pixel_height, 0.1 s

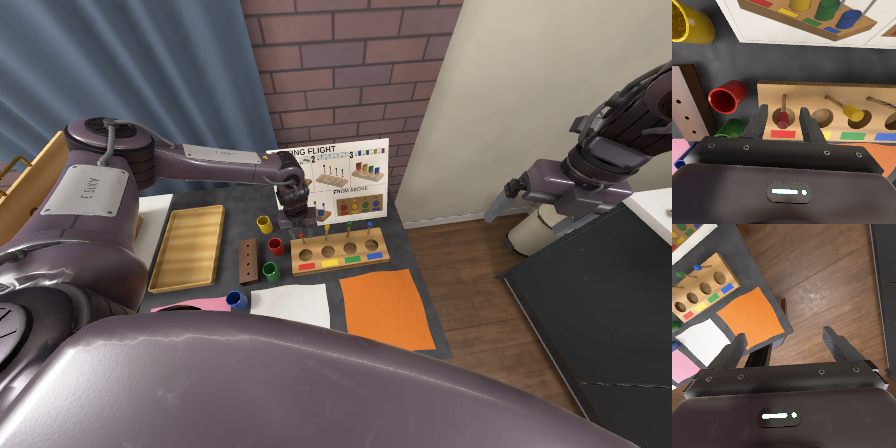R 352 347 233, 0 100 0, 97 0 -25, 110. L -116 654 387, 0 100 0, 99 0 11, 45. Base. Camera 752, 0 84 55, 100 0 0

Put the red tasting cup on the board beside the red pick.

R524221406 L301232106500500500500 B500500500
